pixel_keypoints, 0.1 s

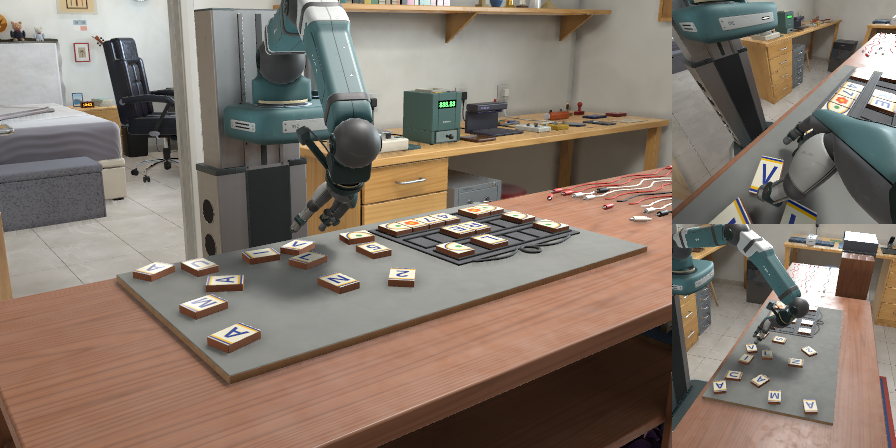R -45 3 1206, -62 67 41, 54 -2 84, 47, tips 15 4 124, 15 89 126, 7 44 74. Base. Camera 384, -1 -96 -27

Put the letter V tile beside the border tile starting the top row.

R500441494453518502472506499t500500500i500500500m500500500 B500500500
